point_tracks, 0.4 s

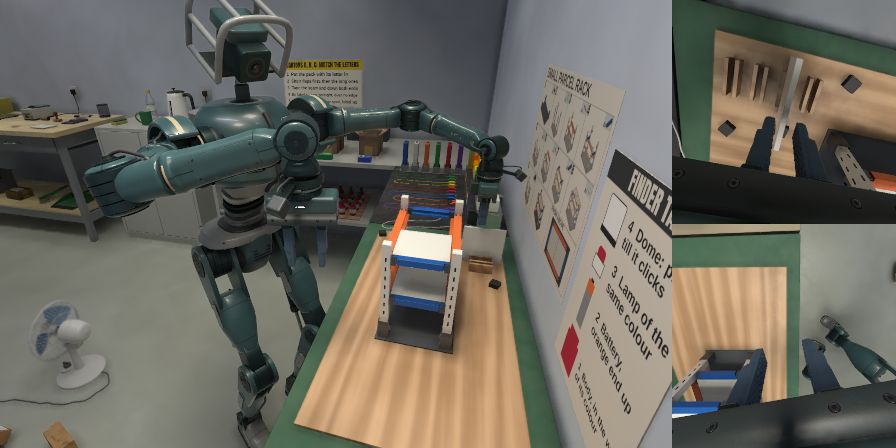R -49 59 646, 3 89 45, -100 -1 9, 41. L 426 -16 1100, 3 90 44, -29 43 -85, 22. Base. Camera 645, -3 -89 -45
0: (301.3, 192.0, 0.593)
1: (323.7, 257.6, 0.644)
2: (288.7, 257.0, 0.649)
10: (487.4, 178.6, 1.047)
11: (481.4, 220.7, 1.082)
12: (480.9, 214.7, 1.117)
base: (0.000, 0.000, 0.000)

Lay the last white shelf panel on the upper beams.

0: (301.3, 192.0, 0.593)
1: (323.9, 257.6, 0.644)
2: (288.6, 256.9, 0.649)
10: (487.5, 179.6, 1.047)
11: (481.5, 221.6, 1.083)
12: (480.9, 215.6, 1.118)
